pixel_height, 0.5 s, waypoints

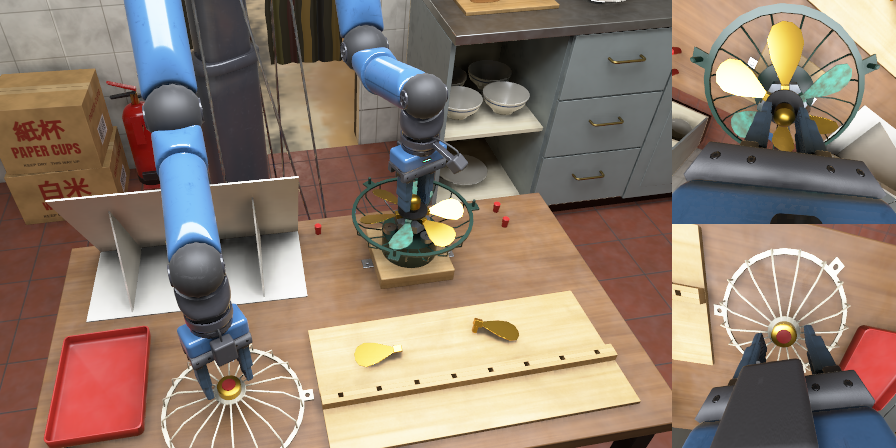R -180 820 552, 7 99 -12, -85 0 -52, 56. L 141 741 898, 0 100 0, -86 0 -52, 35. Base. Camera 901, -1 67 75, 100 1 0

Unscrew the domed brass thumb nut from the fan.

L412198160499505499500 B500500500
